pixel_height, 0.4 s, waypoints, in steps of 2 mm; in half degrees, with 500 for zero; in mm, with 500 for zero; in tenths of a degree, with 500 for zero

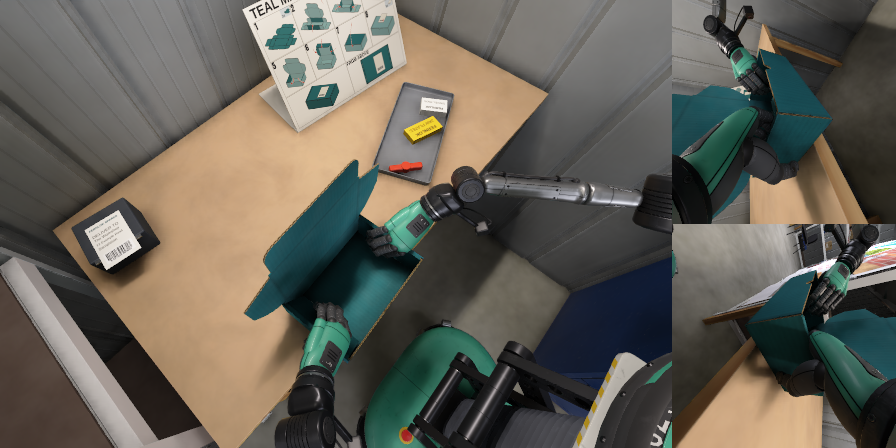R 98 684 281, -49 83 25, -54 -7 -84, 4, tips 14 42 123, 21 61 125, 4 61 125, -13 61 122, -28 61 109. L -40 669 85, -38 83 42, -65 8 -75, 44, tips 15 -19 124, 21 -80 125, 4 -75 125, -12 -75 121, -27 -79 110. Base. Camera 1504, -1 90 43, 100 1 0

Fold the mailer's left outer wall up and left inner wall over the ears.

R381241407501500501496t502527486i500485494m501494497r500498499l500498499 L317331412495502503464t502469491i500518497m500508498r500501500l500504500 B500500500
